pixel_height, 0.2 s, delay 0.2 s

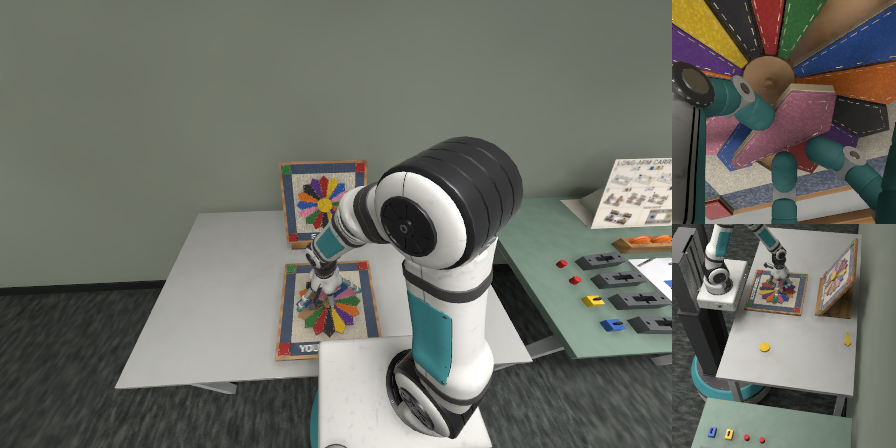R -29 738 336, 2 100 2, -30 -1 96, 29, tips 0 -24 133, 103 -34 137, 14 18 133, -12 17 132, -104 -34 137. Base. Camera 797, 0 75 66, 100 0 0

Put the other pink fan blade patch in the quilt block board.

R306307044499495501497t500503499i500500500m499498499r500499500l499500499 B500500500
